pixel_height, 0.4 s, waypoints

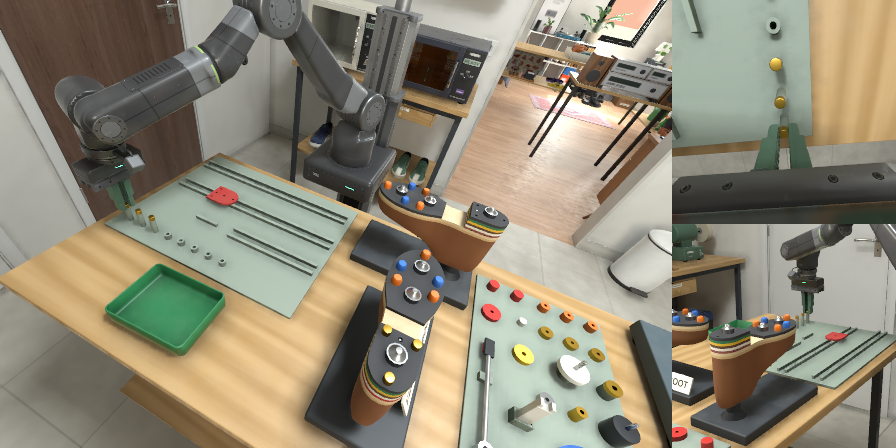R -400 483 532, -4 100 2, -42 0 -91, 10. Base. Camera 541, 10 66 74, 99 -15 0

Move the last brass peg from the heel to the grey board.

R124202057500500500515 B500500500
